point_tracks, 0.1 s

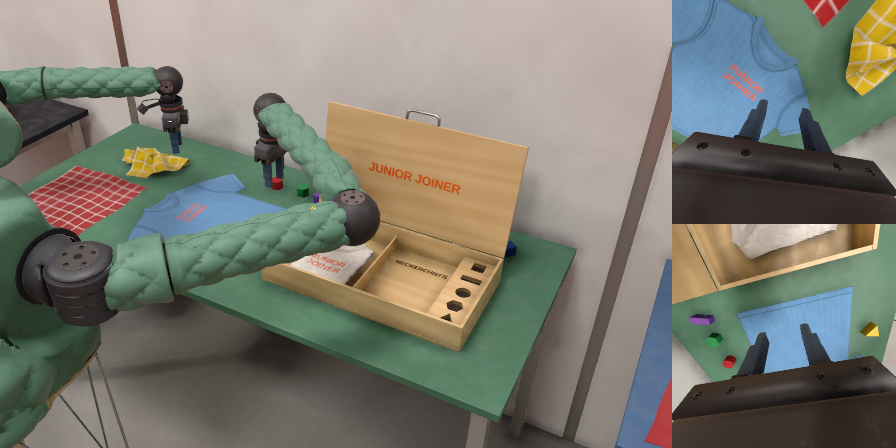R -172 -127 1913, 0 83 56, -49 49 -72, 45. L -491 -243 2117, 0 83 56, -6 -56 83, 45. Base. Camera 1172, 0 -83 -56
0: (271.2, 138.9, 1.846)
1: (279.9, 172.5, 1.937)
2: (266.9, 182.8, 1.889)
10: (170.8, 108.4, 2.050)
11: (177.5, 139.5, 2.144)
12: (174.6, 149.2, 2.090)
base: (0.000, 0.000, 0.000)

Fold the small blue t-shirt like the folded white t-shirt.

0: (273.5, 145.5, 1.874)
1: (281.9, 178.3, 1.964)
2: (269.2, 188.6, 1.917)
10: (171.9, 115.0, 2.068)
11: (179.8, 145.5, 2.162)
12: (174.3, 155.3, 2.107)
